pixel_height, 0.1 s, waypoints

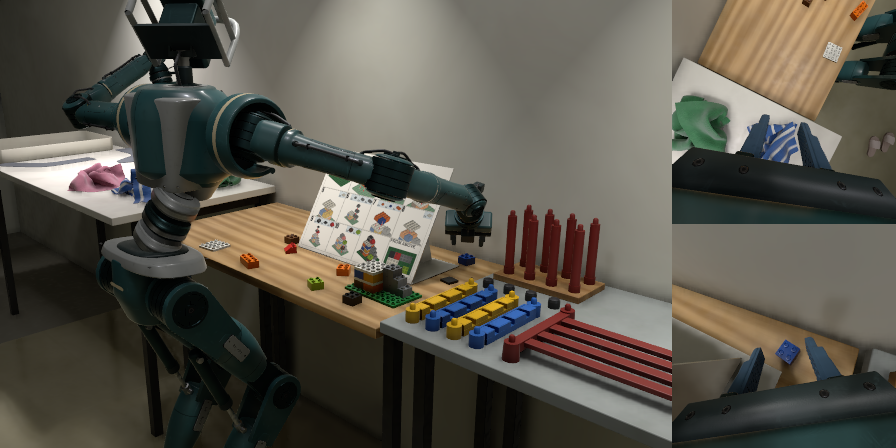R 336 517 1628, 14 69 71, 98 0 -20, 57. L -508 263 2092, 29 94 -18, -54 1 -84, 40. Base. Camera 584, 0 28 96, 100 1 0

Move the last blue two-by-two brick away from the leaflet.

R467239068501501500500 L174120322 B501500500
